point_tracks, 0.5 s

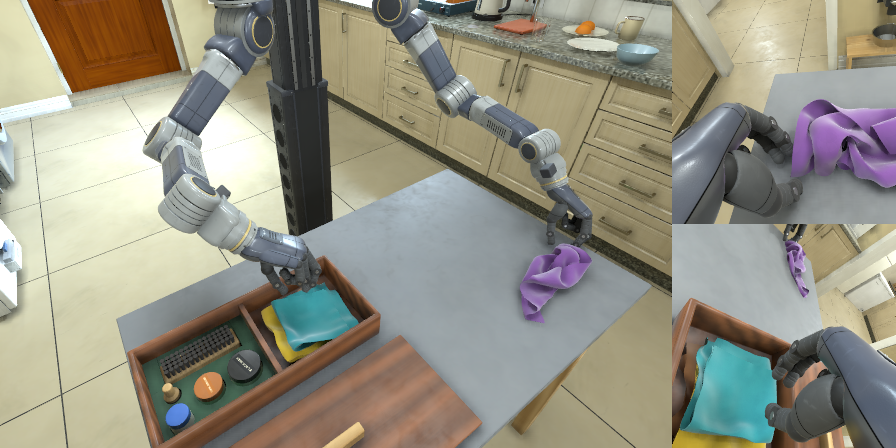R -76 111 682, 15 84 52, 97 -23 8, 24, tips 15 27 124, 24 66 125, 6 66 125, -10 40 66, -22 39 60. L 542 44 902, -15 92 35, -88 -28 37, 24, tips 15 -28 124, 23 -66 125, 6 -66 125, -10 -40 66, -22 -39 60. Base. Camera 654, -3 -76 -65
0: (277.7, 229.2, 0.620)
1: (281.1, 287.1, 0.680)
2: (304.8, 281.3, 0.684)
3: (0.015, 0.027, 0.124)
4: (0.024, 0.066, 0.125)
5: (0.006, 0.066, 0.125)
6: (-0.010, 0.040, 0.066)
7: (-0.022, 0.039, 0.060)
10: (579.2, 193.7, 0.860)
11: (550.5, 238.4, 0.910)
12: (570.5, 243.8, 0.894)
13: (0.015, -0.028, 0.124)
14: (0.023, -0.066, 0.125)
15: (0.006, -0.066, 0.125)
16: (-0.010, -0.040, 0.066)
17: (-0.022, -0.039, 0.060)
base: (0.000, 0.000, 0.000)

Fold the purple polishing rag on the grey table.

0: (277.7, 229.2, 0.620)
1: (280.9, 287.2, 0.680)
2: (304.9, 281.3, 0.684)
6: (-0.010, 0.041, 0.065)
10: (578.5, 197.2, 0.853)
11: (549.6, 242.2, 0.903)
12: (570.0, 247.7, 0.887)
13: (0.015, -0.027, 0.124)
16: (-0.010, -0.041, 0.066)
17: (-0.021, -0.039, 0.060)
